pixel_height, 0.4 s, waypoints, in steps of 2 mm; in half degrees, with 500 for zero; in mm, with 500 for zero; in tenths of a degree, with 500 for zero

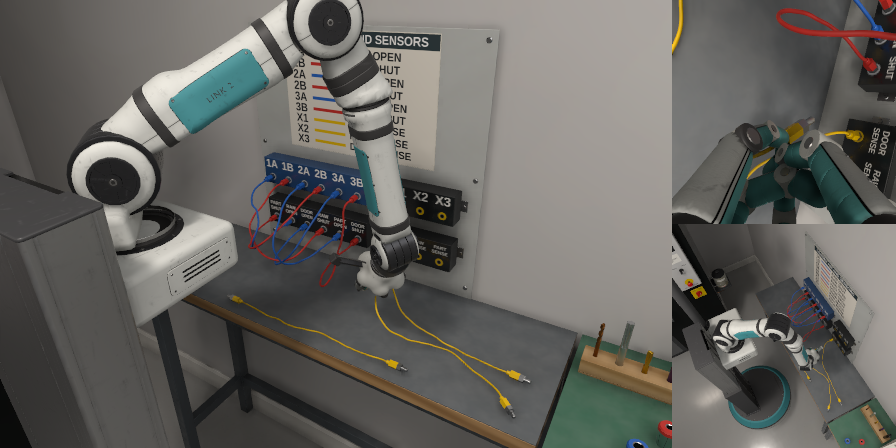R 61 645 947, -11 75 66, 90 -20 38, 13, tips 0 -7 144, -14 4 120, 15 22 108, -6 8 148, 20 7 92. Base. Camera 1646, -2 46 89, 100 4 0

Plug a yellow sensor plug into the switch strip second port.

R384271510496534500496t500510493i499501498m500500500r506485491l500500502
